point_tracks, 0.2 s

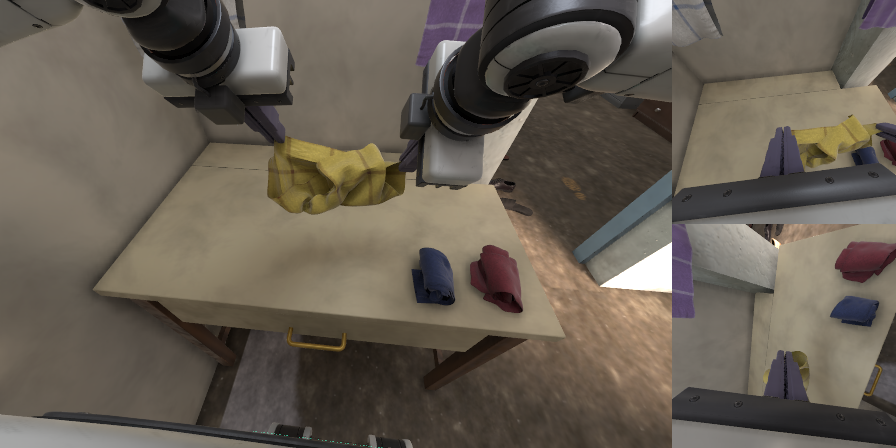R 113 -96 392, 0 5 100, -8 100 -5, 2. L -93 -139 385, 12 6 99, 99 3 -12, 2. Base. Head 6 49. Camera 1286, 0 -66 -75
0: (439.8, 128.3, 0.273)
1: (408.1, 154.3, 0.393)
2: (407.2, 168.4, 0.392)
10: (233.1, 84.0, 0.266)
11: (281.0, 131.8, 0.383)
12: (267.1, 131.9, 0.386)
base: (0.000, 0.000, 0.000)
head: (0.099, 0.850)

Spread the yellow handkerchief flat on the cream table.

0: (440.9, 125.2, 0.271)
1: (408.3, 151.1, 0.391)
2: (407.2, 167.0, 0.390)
10: (234.3, 88.5, 0.270)
11: (281.7, 134.3, 0.387)
12: (268.7, 134.5, 0.390)
